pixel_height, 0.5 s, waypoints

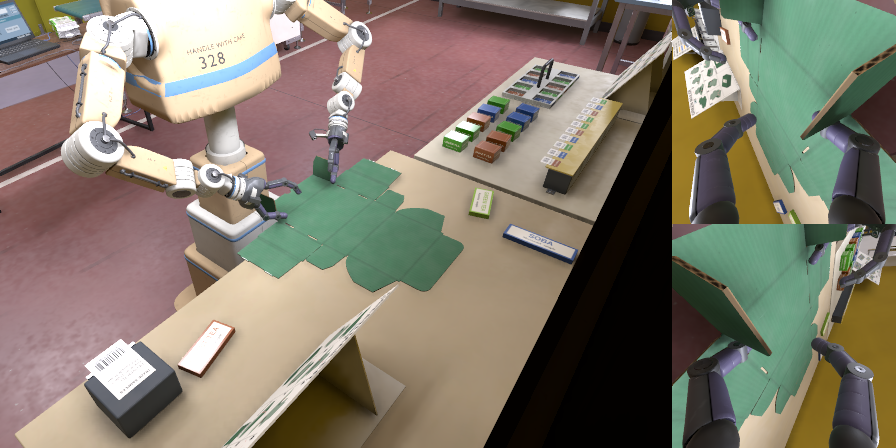R -131 768 1015, 79 53 32, 49 -85 19, 66, tips 0 -42 146, 0 40 147. L -16 769 1162, -12 54 -84, 8 84 53, 66, tips 0 42 146, 0 -41 147. Base. Camera 831, 0 64 77, 100 1 0

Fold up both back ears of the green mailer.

R310235073500500500501t500500500i500500500 L387173073500500500501t500500500i500500500 B500500500
